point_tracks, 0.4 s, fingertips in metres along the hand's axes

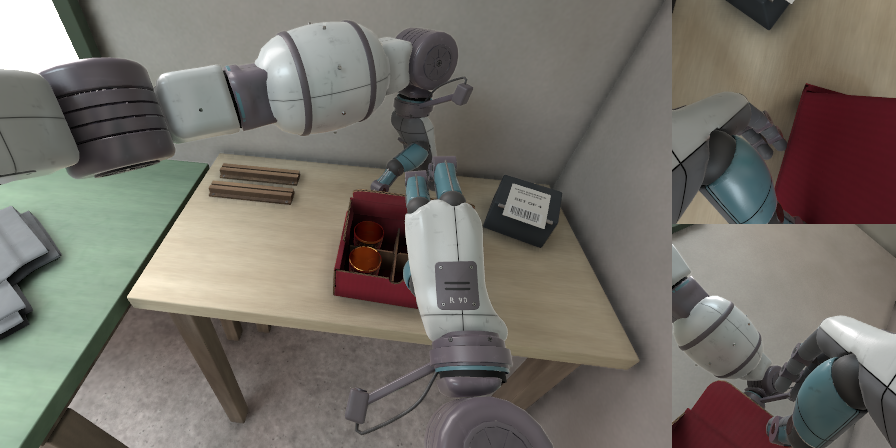R 104 -22 418, 10 -43 90, -8 -90 -42, 30, tips 21 33 153, 30 83 154, 6 84 154. L 99 -30 639, -52 85 9, -57 -27 -77, 87, tips 21 -4 153, 30 -112 155, 6 -112 154. Base. Camera 522, 3 -71 -70
0: (437.8, 256.3, 0.310)
1: (420.8, 224.0, 0.429)
2: (421.8, 185.3, 0.408)
3 thumb: (0.021, 0.033, 0.153)
4 index: (0.030, 0.083, 0.154)
5 middle: (0.006, 0.084, 0.154)
10: (424.1, 150.2, 0.628)
11: (374.4, 197.2, 0.598)
12: (401.0, 215.2, 0.681)
13 thumb: (0.021, -0.004, 0.153)
14 index: (0.030, -0.112, 0.155)
15 middle: (0.006, -0.112, 0.154)
base: (0.000, 0.000, 0.000)

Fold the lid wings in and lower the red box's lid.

0: (425.5, 254.8, 0.319)
1: (411.1, 226.3, 0.438)
2: (418.1, 188.1, 0.417)
3 thumb: (0.021, 0.032, 0.153)
4 index: (0.030, 0.083, 0.155)
10: (423.7, 149.8, 0.628)
11: (374.0, 197.1, 0.598)
12: (400.7, 214.8, 0.680)
13 thumb: (0.021, -0.005, 0.153)
